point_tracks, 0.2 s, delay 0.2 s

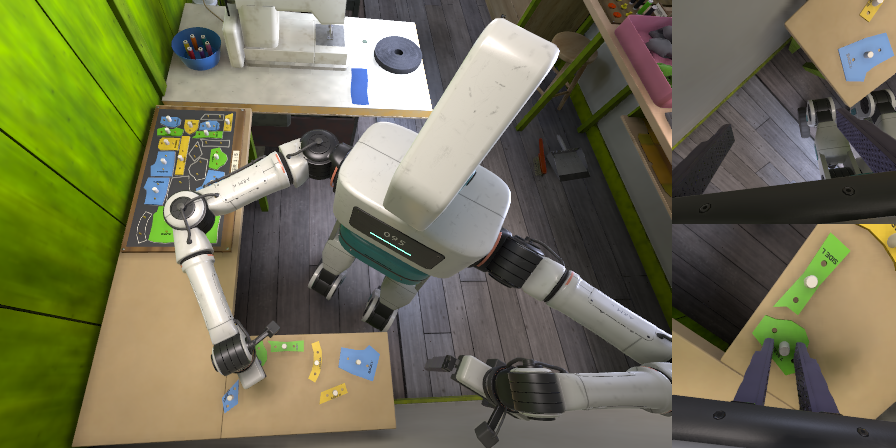R -219 353 849, -8 40 91, 51 80 -31, 26. L 269 348 704, -9 40 91, -86 -49 14, 128. Base. Camera 958, 9 -40 -91
0: (244.2, 355.1, 0.739)
1: (248.5, 348.2, 0.856)
2: (256.1, 364.4, 0.842)
10: (485.4, 384.8, 0.594)
11: (427.1, 362.9, 0.714)
12: (488.5, 400.7, 0.694)
base: (0.000, 0.000, 0.000)

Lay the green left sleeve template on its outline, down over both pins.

0: (244.4, 354.9, 0.739)
1: (250.0, 351.1, 0.853)
2: (254.8, 361.3, 0.844)
